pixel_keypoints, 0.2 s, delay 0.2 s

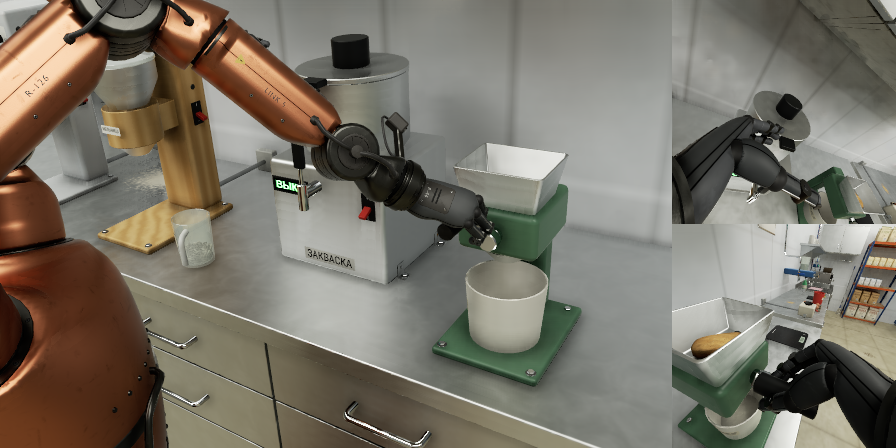R 184 -1 903, 44 40 80, 82 20 -54, 23, tips 10 10 106, 17 42 103, 3 49 105, -10 49 103. L -142 -293 1089, 89 32 -33, -40 18 -90, 81, tips 13 10 103, 18 -89 104, 3 -89 105, -11 -90 102. Camera 658, -8 -90 -44

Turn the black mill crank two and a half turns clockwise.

R655496479670549474685554487t505533494i500507502m500500501r500500500 L356207498399230498431236499
